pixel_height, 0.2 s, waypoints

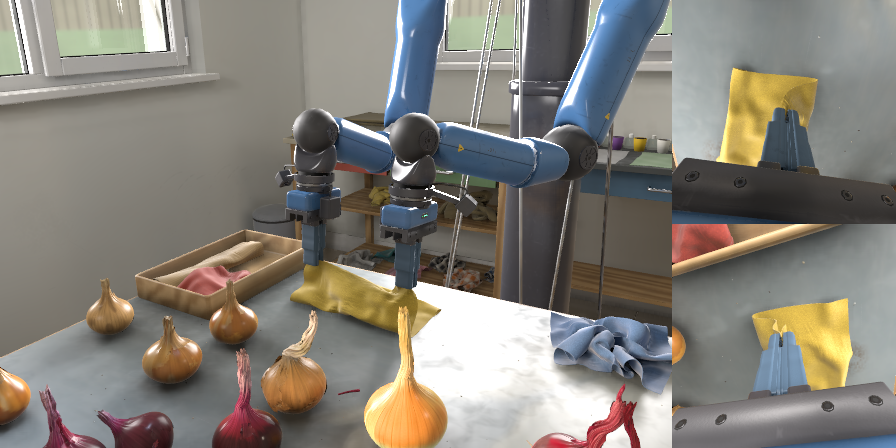R -53 378 972, -6 99 -8, 60 10 79, 2. L 99 376 858, -6 99 -9, -59 -11 -80, 2. Base. Camera 452, -1 31 95, 100 3 0

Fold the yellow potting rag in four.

R317258066503500498501 L409281066503501498501 B500500500
